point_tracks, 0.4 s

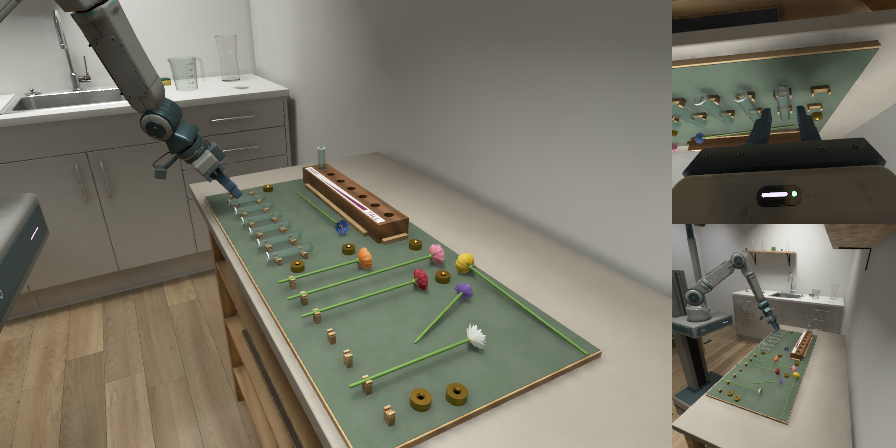R -242 -82 1070, 54 61 58, -44 -39 81, 36. Base. Camera 1273, -2 -90 -44
0: (196.4, 152.9, 1.000)
1: (235.9, 192.3, 1.048)
2: (229.9, 184.6, 1.093)
base: (0.000, 0.000, 0.000)

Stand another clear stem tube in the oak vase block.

0: (206.0, 161.9, 1.017)
1: (244.3, 200.3, 1.064)
2: (238.1, 192.4, 1.109)
